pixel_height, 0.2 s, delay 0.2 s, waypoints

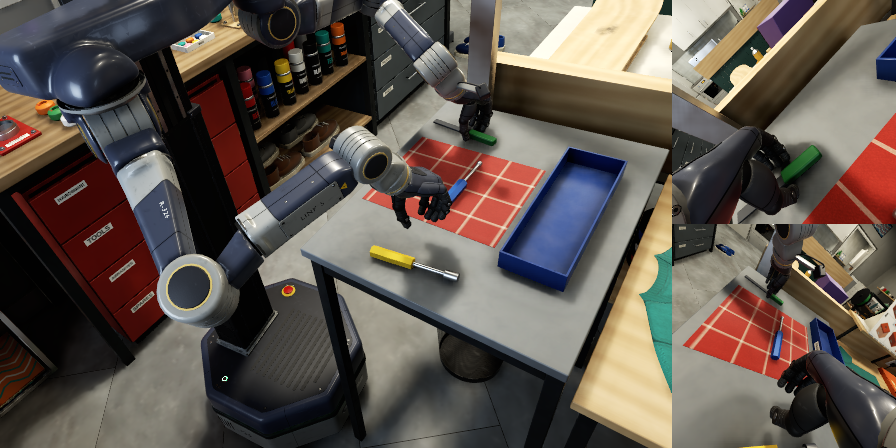R 65 625 671, 1 100 0, 79 0 61, 27, tips 15 26 124, 21 68 125, 4 68 126, -13 68 122, -28 70 109. L 239 674 998, 0 100 0, -79 0 -62, 34, tips 15 -23 124, 21 -72 125, 4 -71 125, -12 -72 122, -28 -74 109. Base. Camera 691, -9 68 73, 99 13 0

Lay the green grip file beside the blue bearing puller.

R398236061500451501500t500500500i500500500m500500500r500500500l500500500 L472130017t500500500i500501500m500501500r500500500l500500500 B500499500
